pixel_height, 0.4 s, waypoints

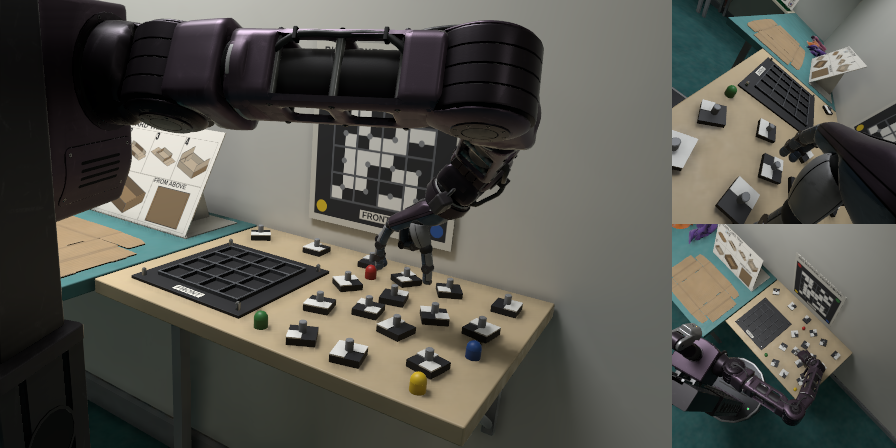R 117 297 794, 0 100 0, -74 0 68, 70, tips 13 -3 105, 20 78 106, 5 81 105, -9 33 56, -18 33 50. Base. Camera 404, 2 28 96, 100 -6 0

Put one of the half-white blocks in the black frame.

R399301053500492500466t500519500i500482500m500481500r500500500l500500500 B500500500
